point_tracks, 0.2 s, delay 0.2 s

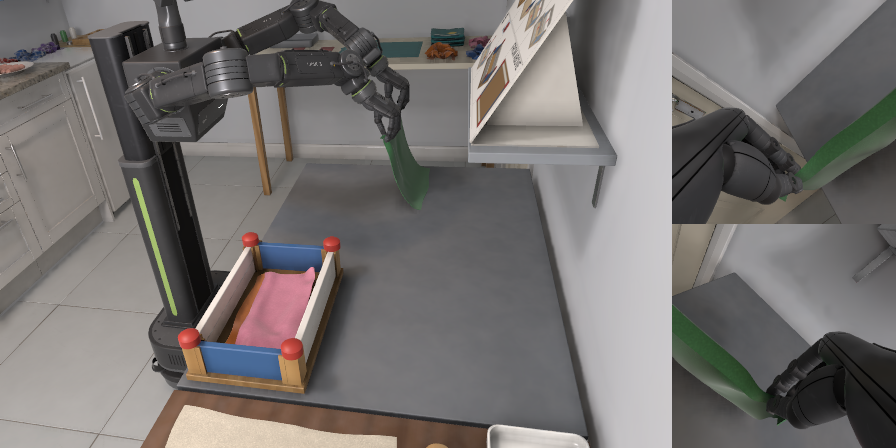R 131 -223 1341, 7 85 52, 98 3 -19, 0, tips 13 33 104, 19 43 106, 2 40 105, -10 38 102, -23 40 92. L 173 -325 1500, 8 85 52, -97 -5 22, 0, tips 12 -31 105, 18 -42 105, 2 -42 106, -11 -39 103, -23 -39 92. Base. Camera 713, -7 -85 -52
0: (385.9, 88.1, 1.278)
1: (383.0, 134.8, 1.342)
2: (390.9, 134.8, 1.339)
3: (0.013, 0.033, 0.104)
4: (0.019, 0.043, 0.106)
5: (0.002, 0.040, 0.105)
6: (-0.010, 0.038, 0.102)
7: (-0.023, 0.040, 0.092)
10: (395.5, 65.2, 1.437)
11: (392.7, 107.9, 1.502)
12: (399.8, 107.9, 1.498)
13: (0.012, -0.031, 0.105)
14: (0.018, -0.042, 0.105)
15: (0.002, -0.042, 0.106)
16: (-0.011, -0.039, 0.103)
17: (-0.023, -0.039, 0.092)
base: (0.000, 0.000, 0.000)

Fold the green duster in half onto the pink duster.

0: (367.3, 70.0, 1.263)
1: (365.2, 118.0, 1.328)
2: (373.1, 118.0, 1.324)
3: (0.016, 0.061, 0.090)
4: (0.016, 0.025, 0.097)
5: (0.004, 0.033, 0.101)
10: (378.8, 48.6, 1.423)
11: (376.6, 92.4, 1.488)
12: (383.7, 92.4, 1.483)
13: (0.017, -0.064, 0.088)
14: (0.015, -0.025, 0.097)
15: (0.004, -0.032, 0.101)
16: (-0.011, -0.039, 0.102)
17: (-0.023, -0.040, 0.092)
